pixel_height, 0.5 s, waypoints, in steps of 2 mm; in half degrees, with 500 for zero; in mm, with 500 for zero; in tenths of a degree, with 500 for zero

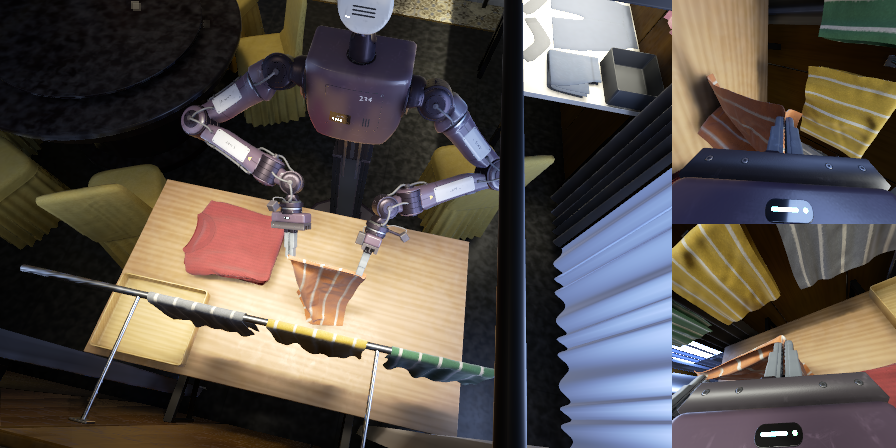R -89 1082 447, -1 55 -84, -90 37 25, 3. L 118 1108 403, -33 54 -77, -11 -83 -54, 2. Base. Camera 2265, 4 89 45, 100 -4 0

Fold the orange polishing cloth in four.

R293244577500501500503 L361262563500499499498 B500500500
